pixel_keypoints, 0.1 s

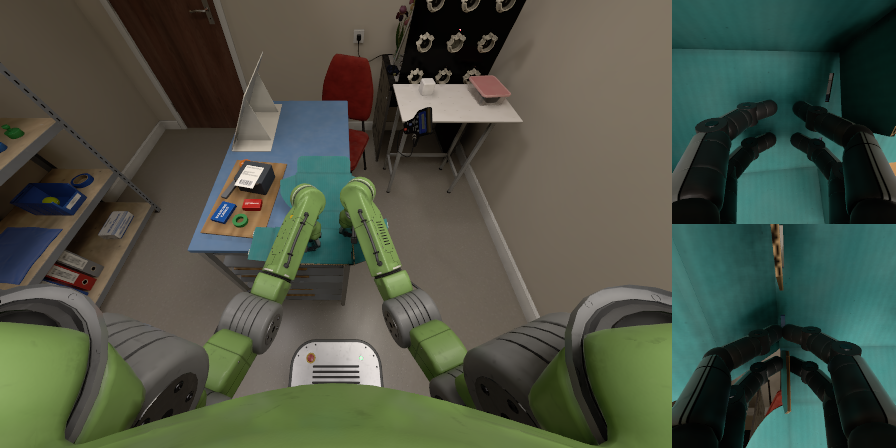R 57 22 808, 0 38 92, -100 -2 1, 0, tips 19 -8 146, 18 6 146, -18 7 147, -18 -8 147. L -109 71 801, -14 53 84, -99 -9 -11, 14, tips 18 15 147, 18 -14 146, -18 -15 146, -18 15 147. Base. Head 0 57. Camera 1571, 0 -54 -84

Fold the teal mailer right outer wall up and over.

R517490499517510499512510499t500502499i500497499m500494498r500507497 L471505510462530507476531509t500500500i500483504m500488503r500500500 B500500500
